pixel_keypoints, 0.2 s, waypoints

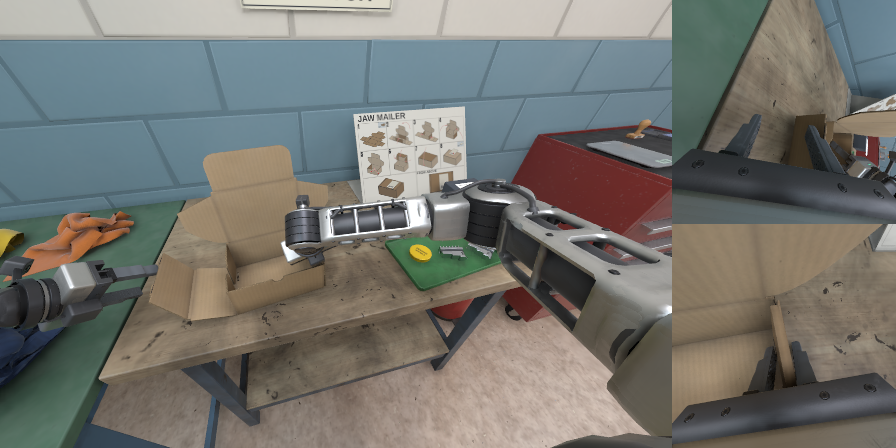R -56 70 569, -2 28 96, 92 -38 13, 23. L -388 116 449, 33 3 94, 70 -68 -22, 62. Base. Head -13 39. Camera 447, 0 -77 -63

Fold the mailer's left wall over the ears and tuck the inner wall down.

R474534521471550519484542517 L242593512337551507315592510 B500500500 E500500
